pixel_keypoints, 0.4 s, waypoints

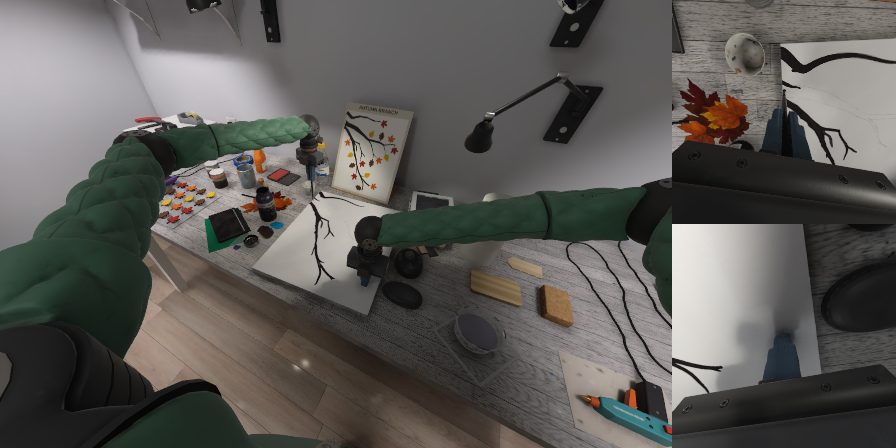R 90 179 728, 0 75 66, 91 27 -31, 0. L -105 -196 993, -1 75 66, 77 42 -48, 7. Base. Head 21 41. Camera 1404, 0 -75 -66

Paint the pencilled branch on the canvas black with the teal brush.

R531547503523583505532588501 L476392496479433498476432492 B500500500
